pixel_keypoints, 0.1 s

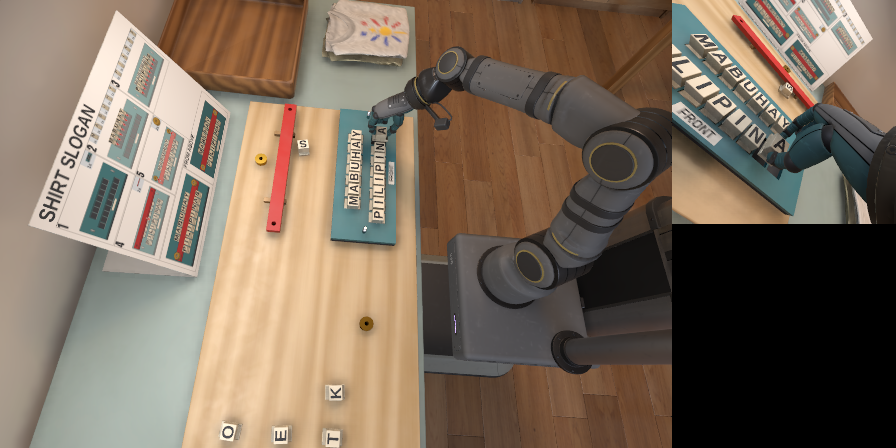R 106 -215 820, -7 37 93, -100 -8 -4, 10, tips 13 24 104, 13 56 105, 6 37 54. Base. Camera 739, 7 -37 -93

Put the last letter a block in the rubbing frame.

R556311509548364507540363508t501506498i501494499m500500500 B500500500
